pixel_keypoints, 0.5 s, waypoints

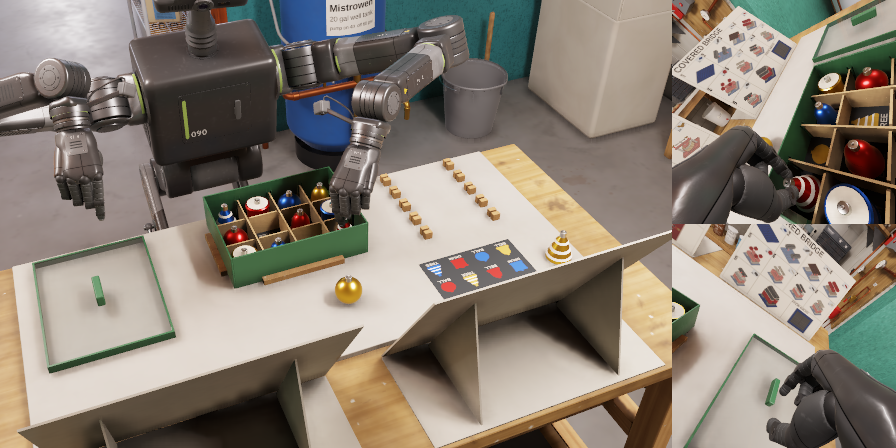R -413 -31 1355, 3 80 60, 29 56 -77, 17, tips 15 25 124, 15 70 125, 6 43 74, -10 40 66, -21 40 59. L 16 -13 1443, -2 82 57, 39 -52 76, 1, tips 16 -35 124, 16 -57 126, 6 -45 63, -10 -43 56, -22 -42 51. Base. Camera 1852, -1 -78 -63

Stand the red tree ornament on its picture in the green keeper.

R252384501266462502267482499t500498500i500501500m500500500r500500500l500500499 L509409503509489501505496504t501493498i501508498m500500500r500500500l500500500 B500500500
